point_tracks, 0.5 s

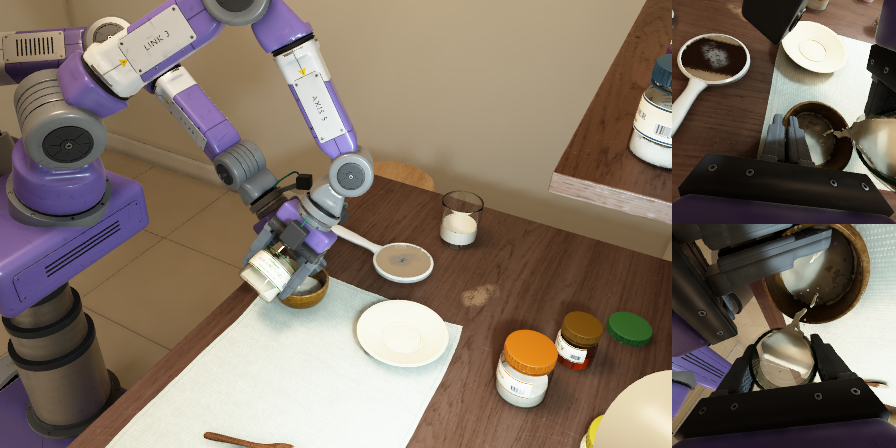R -110 82 979, -60 74 31, 74 66 -14, 72. L -38 74 1072, 59 80 8, -51 45 -73, 8. Camera 717, 2 -82 -57
0: (310.7, 219.0, 0.942)
1: (247.8, 254.6, 0.986)
2: (288.2, 292.0, 0.973)
10: (274.0, 210.5, 1.063)
11: (309.8, 268.2, 1.062)
12: (318.2, 260.4, 1.083)

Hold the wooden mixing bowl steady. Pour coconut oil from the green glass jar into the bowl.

0: (295.0, 217.5, 0.916)
1: (247.8, 258.7, 0.985)
2: (288.5, 286.0, 0.975)
10: (273.9, 210.7, 1.063)
11: (310.9, 267.3, 1.065)
12: (317.0, 261.6, 1.080)
